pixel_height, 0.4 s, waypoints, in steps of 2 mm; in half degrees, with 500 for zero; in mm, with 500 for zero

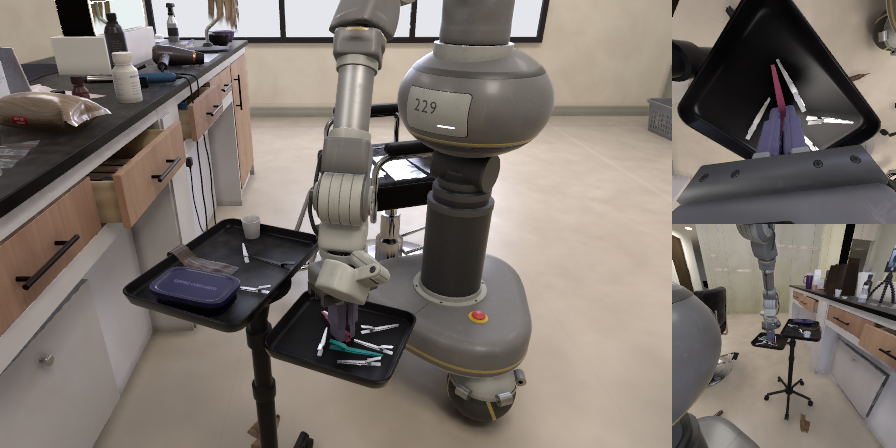R 11 480 599, 0 100 0, 85 0 53, 8. Camera 993, 0 44 90, 100 0 0

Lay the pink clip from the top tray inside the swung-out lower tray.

R341328256500500500515
